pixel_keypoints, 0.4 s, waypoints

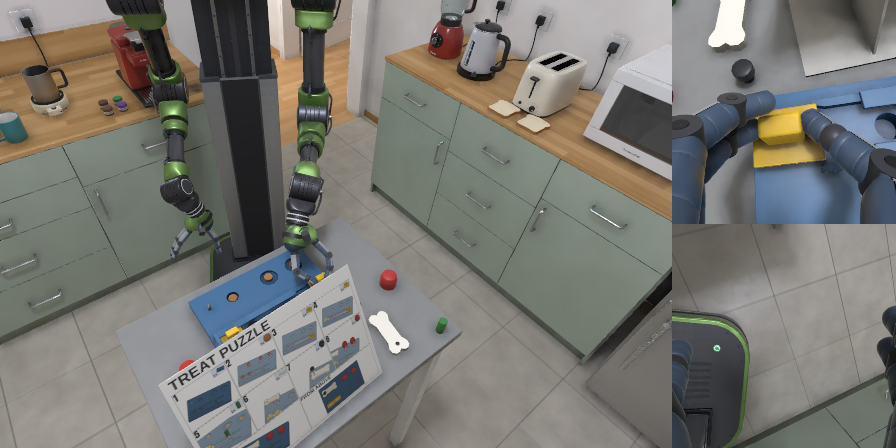R -465 93 1436, -19 90 40, -86 5 -51, 126, tips 0 -75 146, 12 74 147, -12 74 147. L -41 137 1124, 46 89 5, -87 46 -19, 20, tips 0 19 145, 12 -14 146, -12 -22 147. Base. Camera 1826, 4 -70 -71

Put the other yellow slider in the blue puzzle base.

R363492500t500500500i500500500m500500500 L453529500472592502480585498t500492498i500502499m500510497 B500500500
